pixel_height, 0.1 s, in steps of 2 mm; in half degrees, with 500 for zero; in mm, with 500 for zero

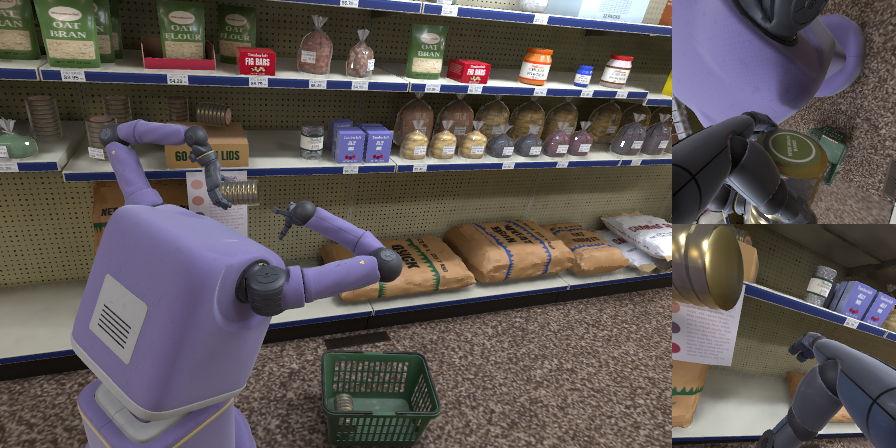R -108 702 1281, -38 88 28, 15 -24 96, 83, tips 17 -27 95, 26 108 97, 7 108 97. L -298 609 1293, 65 68 35, 1 -46 89, 83, tips 16 12 104, 26 -87 106, 7 -87 106. Camera 1539, 4 47 88, 100 -9 0

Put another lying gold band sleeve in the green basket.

R277210443509490497500t500500500i500500500m500500500 L228193465500500500486t498482503i500532498m500522501
